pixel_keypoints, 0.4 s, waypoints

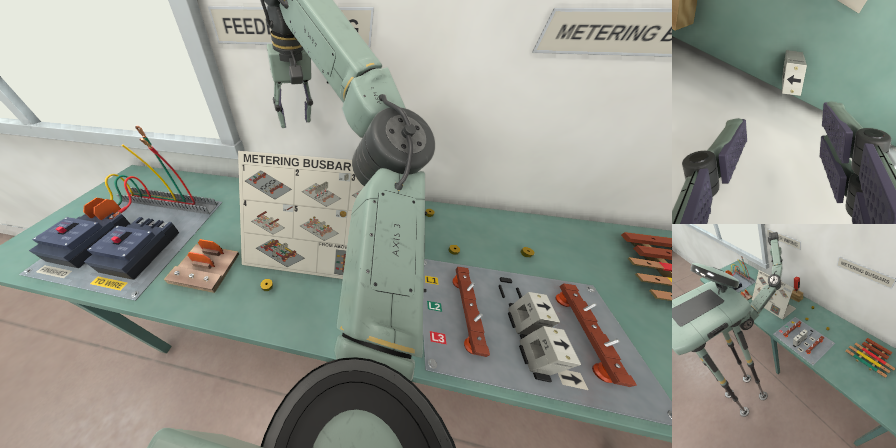R -107 -282 584, -6 56 83, -96 20 -21, 55. Base. Head 12 45. Camera 500, 0 -71 -71

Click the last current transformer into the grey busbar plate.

R448328700466385656442389671 B500500500
